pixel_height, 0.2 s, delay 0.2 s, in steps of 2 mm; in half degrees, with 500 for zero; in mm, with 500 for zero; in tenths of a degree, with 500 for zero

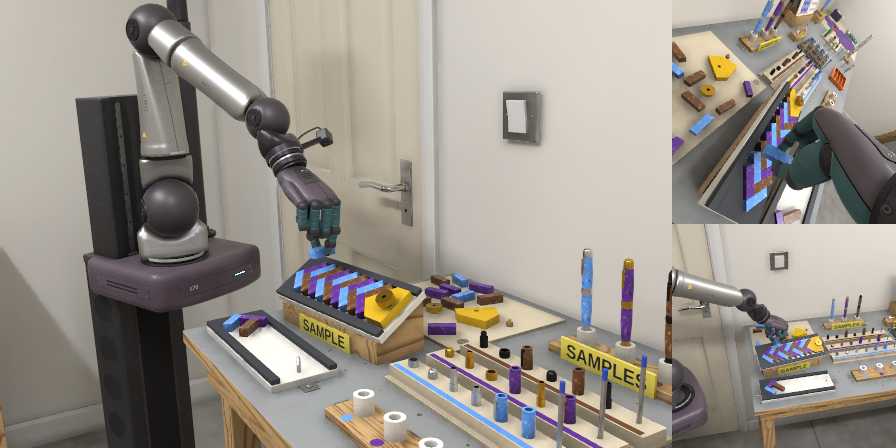R -36 295 1148, 0 100 0, 64 0 -77, 3, tips 15 34 124, 16 59 125, 7 45 63, -10 43 56, -22 42 51. Base. Camera 1295, -1 22 98, 100 4 0

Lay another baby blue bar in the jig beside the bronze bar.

R301262490500541500497t502511496i501490496m500500500r500500500l501499500 B500500500
